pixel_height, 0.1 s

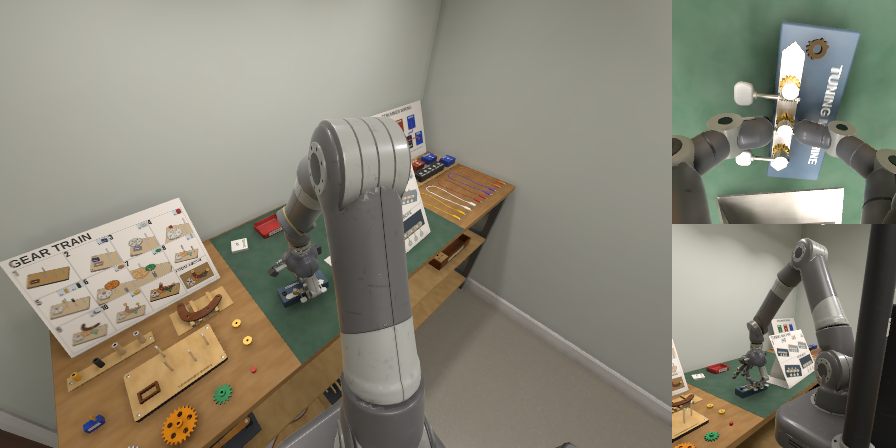R -99 720 536, 0 100 0, -57 0 82, 16, tips 0 -21 157, 30 121 160, 0 19 160, -30 121 160. Base. Camera 767, 0 65 76, 100 0 0

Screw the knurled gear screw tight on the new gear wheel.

R304285047500447500498t500502500i500503497m500498500r500503497 B500500500
